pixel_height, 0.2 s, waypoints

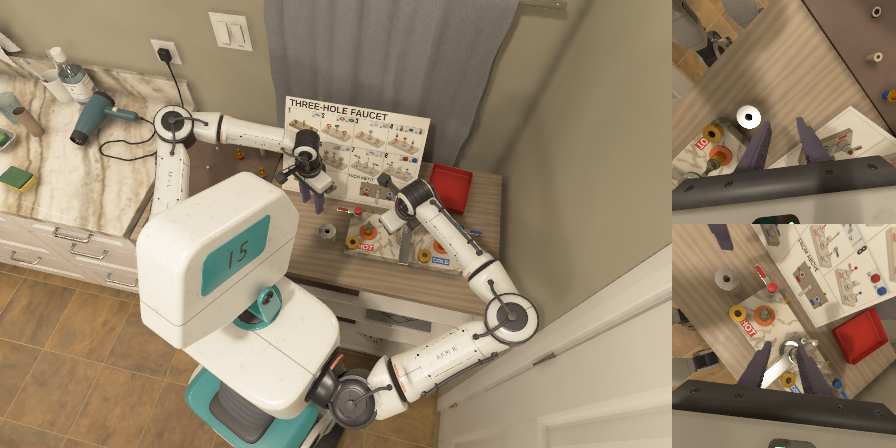R 158 970 562, -1 95 30, 82 -16 55, 46. L -78 1025 665, 0 100 0, -70 0 71, 46. Base. Camera 1115, -1 86 50, 100 1 0

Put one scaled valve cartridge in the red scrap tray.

R381216146516536516500 L299193089500500501500 B500500500
